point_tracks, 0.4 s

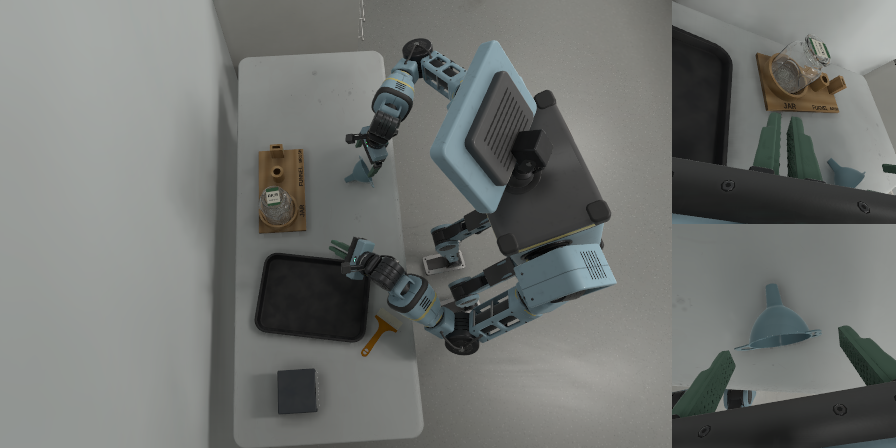R 96 -214 1619, -21 36 91, -34 -90 27, 103. L -3 65 1443, -68 -33 66, 32 -94 -14, 8. Base. Camera 1562, -1 -35 -94
0: (374.4, 139.7, 1.509)
1: (370.9, 174.5, 1.602)
2: (357.5, 142.4, 1.636)
10: (362.9, 260.6, 1.364)
11: (335.4, 240.6, 1.441)
12: (332.3, 249.6, 1.445)
base: (0.000, 0.000, 0.000)

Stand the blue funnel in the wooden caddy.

0: (371.5, 149.2, 1.542)
1: (367.7, 182.0, 1.637)
2: (354.7, 150.0, 1.667)
10: (363.0, 260.6, 1.364)
11: (335.5, 240.4, 1.441)
12: (332.4, 249.7, 1.445)
